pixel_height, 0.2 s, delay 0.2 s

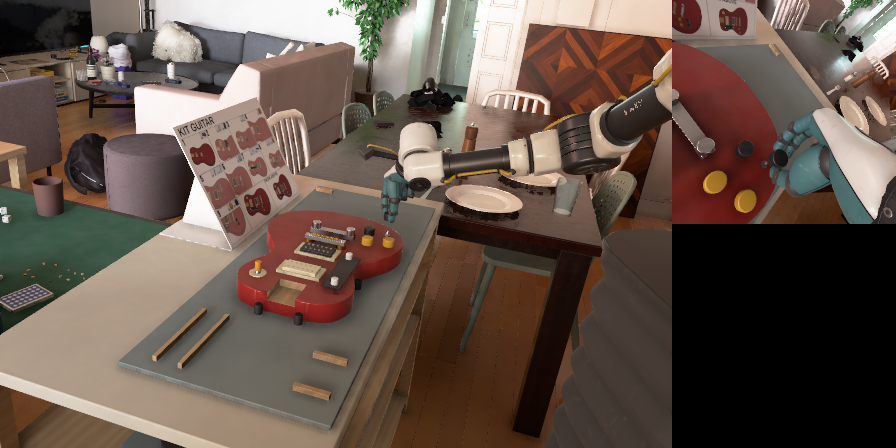R 169 494 1229, 0 100 0, -8 0 100, 17, tips 15 29 124, 24 61 125, 6 60 124, -10 42 58, -22 41 53. Base. Camera 604, 3 40 92, 100 -9 0

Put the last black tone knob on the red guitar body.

R390213107500500500485t501508498i499494498m500498499r500501499l500501499
